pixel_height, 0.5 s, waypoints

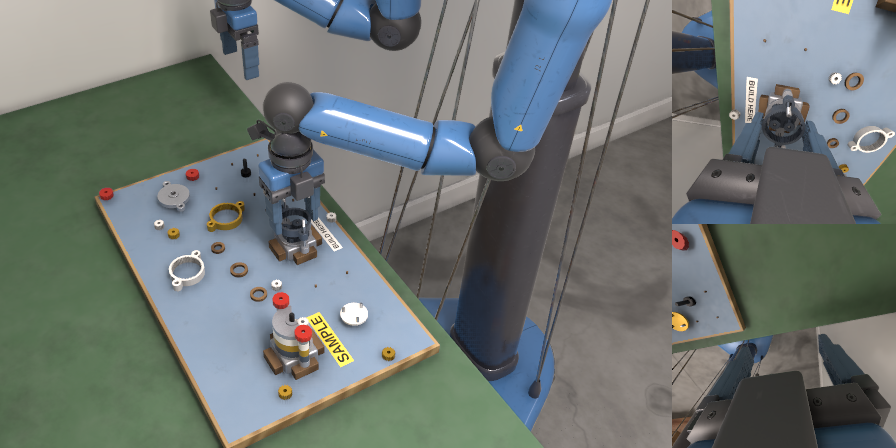R -190 854 1350, 0 100 0, -49 0 87, 94. L -71 913 958, 0 100 -1, -87 0 -50, 58. Base. Camera 1004, 0 70 72, 100 0 0

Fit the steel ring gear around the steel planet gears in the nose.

R239059150 L293225073500500500490
